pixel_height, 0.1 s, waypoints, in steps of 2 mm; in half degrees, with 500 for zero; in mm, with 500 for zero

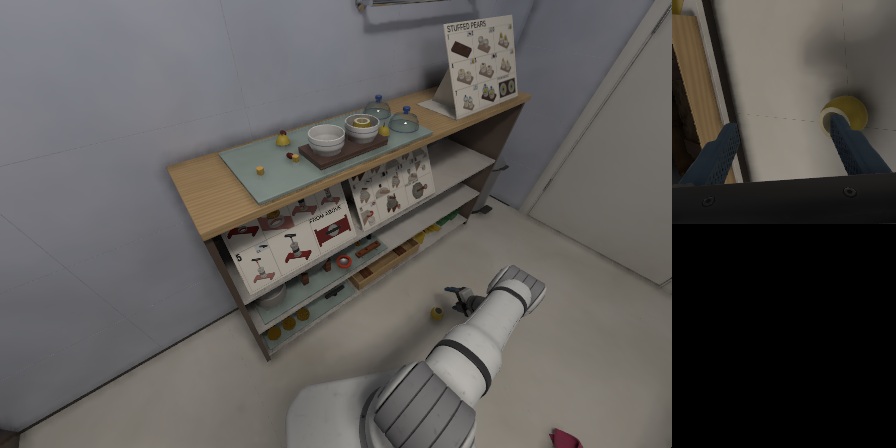R 508 1034 591, -26 74 62, 39 66 -64, 78. Camera 1194, 0 70 72, 100 0 0

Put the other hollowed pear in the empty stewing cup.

R450299075506482480500
